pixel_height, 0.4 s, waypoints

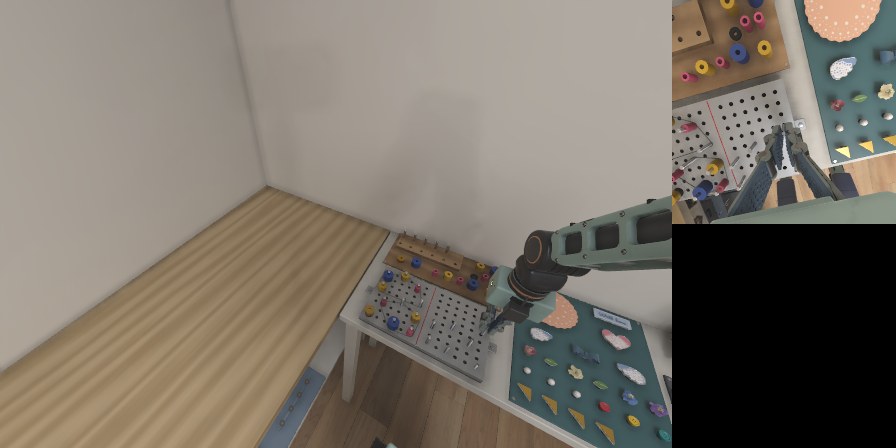R 359 584 300, 5 100 9, 86 0 -51, 6. Base. Camera 646, 0 66 75, 100 0 0

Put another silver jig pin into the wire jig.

R487325056500500500494 B500500500
